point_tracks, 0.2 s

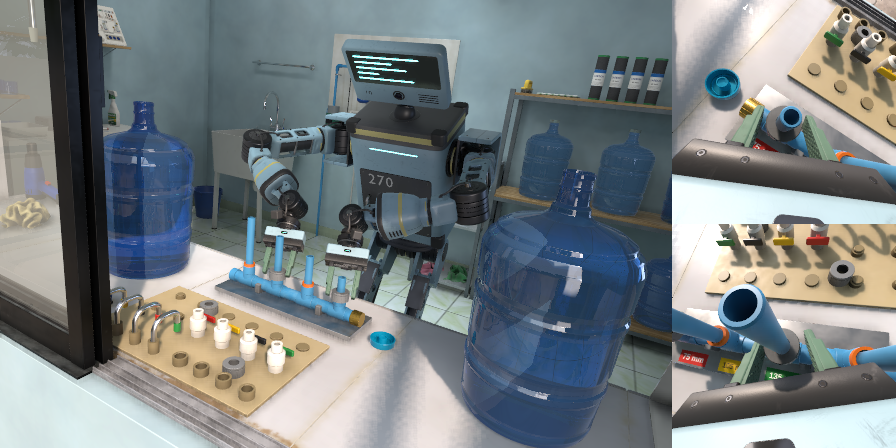R -163 129 1307, -18 89 -42, -98 -14 13, 55. L 12 175 1213, -18 89 -41, -98 -15 11, 55. Base. Camera 608, 10 -95 -29
0: (285.7, 230.8, 1.357)
1: (289.0, 272.0, 1.302)
2: (262.7, 267.7, 1.311)
10: (347.6, 248.4, 1.263)
11: (325.6, 289.0, 1.217)
12: (354.3, 293.7, 1.209)
base: (0.000, 0.000, 0.000)

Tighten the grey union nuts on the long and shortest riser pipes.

0: (280.9, 230.2, 1.357)
1: (282.5, 270.4, 1.308)
2: (269.9, 269.3, 1.306)
10: (341.9, 248.0, 1.264)
11: (333.0, 291.1, 1.213)
12: (346.4, 292.1, 1.215)
